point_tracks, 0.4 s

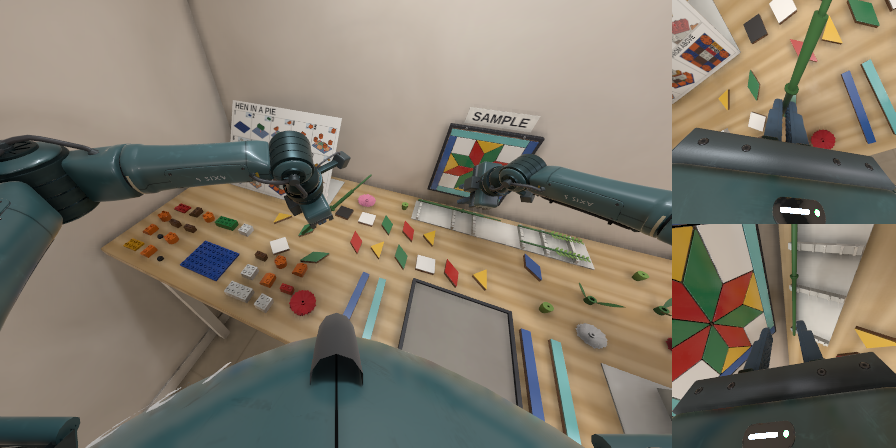R 379 -89 675, -2 7 100, -17 98 -8, 35. L -38 -16 526, 14 38 91, 42 81 -41, 7. Base. Head 0 46. Camera 537, 0 -70 -72
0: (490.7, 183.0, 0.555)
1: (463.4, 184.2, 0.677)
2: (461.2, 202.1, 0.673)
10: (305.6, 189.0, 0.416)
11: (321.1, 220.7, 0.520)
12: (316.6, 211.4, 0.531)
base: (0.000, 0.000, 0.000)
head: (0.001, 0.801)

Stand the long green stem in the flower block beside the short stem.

0: (471.2, 191.8, 0.599)
1: (449.8, 193.6, 0.722)
2: (445.0, 209.5, 0.715)
10: (305.6, 189.0, 0.416)
11: (320.5, 219.5, 0.522)
12: (317.1, 212.6, 0.530)
